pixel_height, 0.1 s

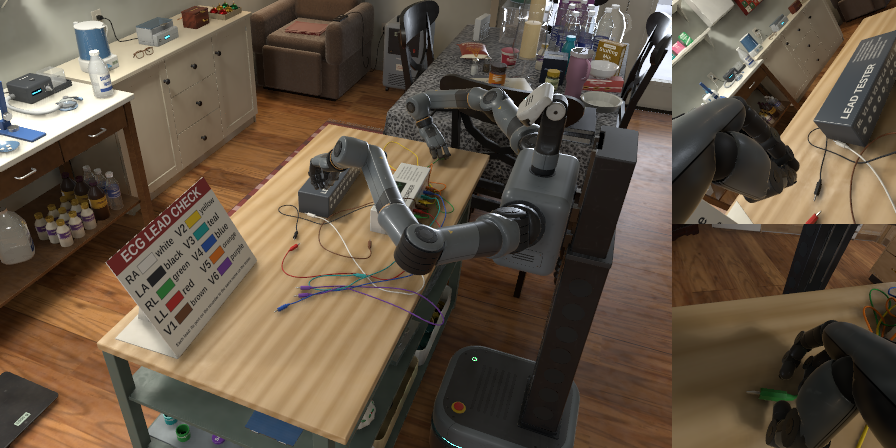R 402 1114 2065, 27 95 19, 31 10 -95, 11, tips 17 27 108, 26 66 109, 6 44 75, -13 40 66. L -31 897 1495, -10 98 16, 56 19 -81, 0, tips 16 -43 123, 24 -51 125, 6 -50 124, -13 -52 121. Base. Camera 1129, 0 57 82, 100 0 0

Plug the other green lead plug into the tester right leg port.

R440156010500500500499t500500500i500500500m500500500r500500499 L325183232t501499499i500502499m500500500r500500500 B500500500
